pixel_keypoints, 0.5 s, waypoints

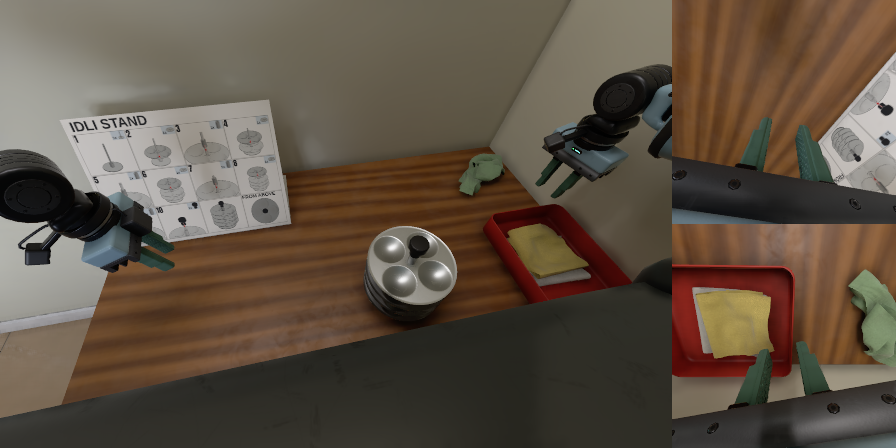R 472 -83 579, 4 58 81, -42 -73 54, 29. L -314 59 484, 24 50 83, -35 -76 55, 29. Base. Camera 568, 0 -60 -80

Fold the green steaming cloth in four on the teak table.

R722370516702439529677427513
